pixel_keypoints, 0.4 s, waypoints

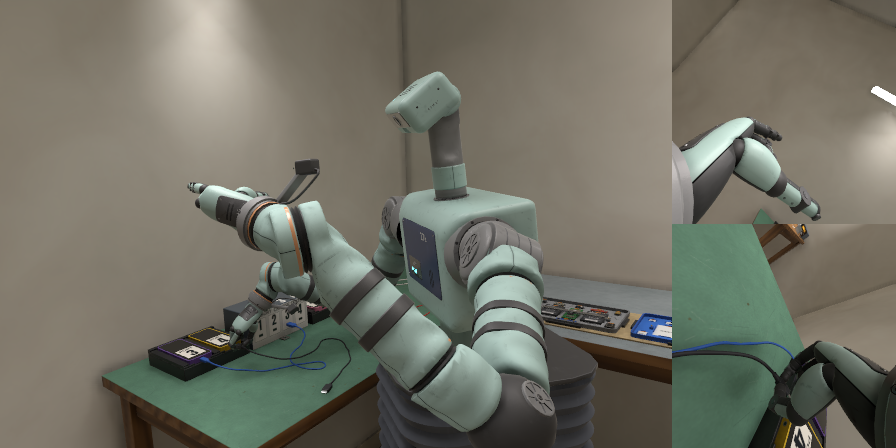R -242 314 1299, -21 90 38, -65 17 -74, 0, tips 15 30 90, 15 47 92, 6 38 52. L -152 -45 722, -12 -21 97, 98 13 14, 61, tips 13 11 103, 13 -89 104, 5 -37 63. Base. Camera 566, -5 -98 -17

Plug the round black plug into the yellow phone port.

R411626506406685502402687506t501507497i501493496m500500500 L383474500418457499364445500t500500500i501500500m500501501
